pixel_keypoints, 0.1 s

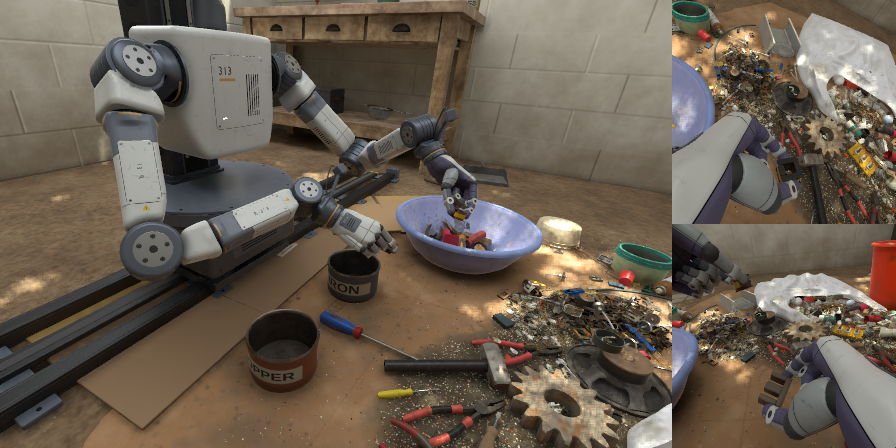R 115 52 815, 57 53 63, 64 20 -74, 19, tips 20 25 124, 14 73 125, 6 45 62, -10 43 56, -22 42 51. L 272 -28 756, -16 89 -42, -94 -27 -21, 11, tips 14 -28 124, 15 -63 125, 6 -45 62, -10 -43 56, -22 -41 51. Base. Camera 577, 5 -90 -42

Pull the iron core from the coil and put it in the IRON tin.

R521483539537527530545530547t501532488i506469490m500500500r500500500l500500500 L622409513620475521629477515t504468487i506530486m500500500r500501500l501501501
